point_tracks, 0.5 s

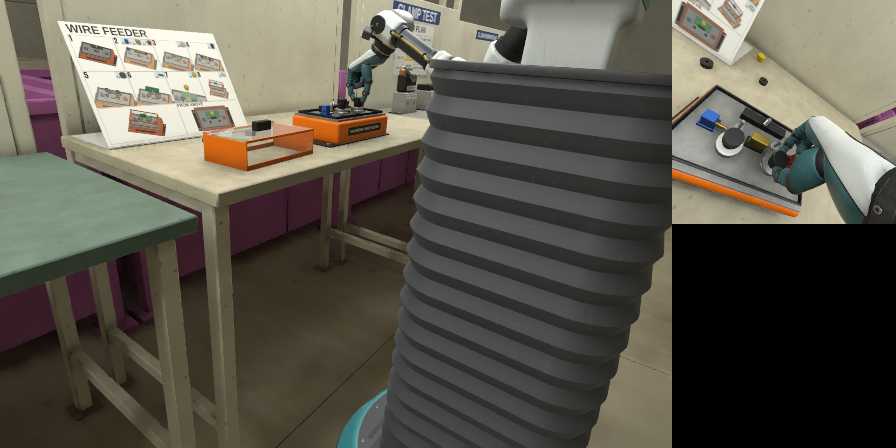R 67 -377 1237, -6 93 37, -73 -30 62, 10, tips 15 29 124, 16 65 125, 7 43 66, -10 41 59, -21 40 53. Base. Camera 1089, 6 -92 -38
0: (360.7, 52.7, 1.192)
1: (361.3, 96.7, 1.228)
2: (353.6, 95.6, 1.246)
3: (0.015, 0.029, 0.124)
4: (0.016, 0.065, 0.125)
5: (0.007, 0.043, 0.066)
6: (-0.010, 0.041, 0.059)
7: (-0.021, 0.040, 0.053)
base: (0.000, 0.000, 0.000)

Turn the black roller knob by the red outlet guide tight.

0: (360.2, 52.6, 1.192)
1: (356.0, 96.3, 1.228)
2: (358.0, 95.9, 1.246)
3: (0.018, 0.049, 0.118)
4: (0.018, 0.047, 0.119)
5: (0.007, 0.044, 0.063)
6: (-0.011, 0.042, 0.056)
7: (-0.021, 0.041, 0.051)
